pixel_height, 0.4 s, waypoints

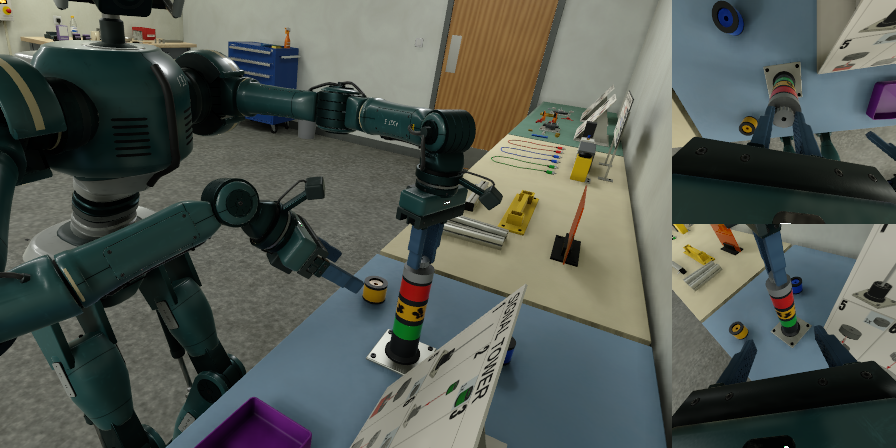R 44 352 603, 77 57 28, 34 0 -94, 81. L 174 345 646, 0 100 0, -76 0 -65, 27. Base. Camera 549, 4 42 91, 100 -10 0

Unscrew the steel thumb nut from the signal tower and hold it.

R342267197 L421257204500429500490 B500500500
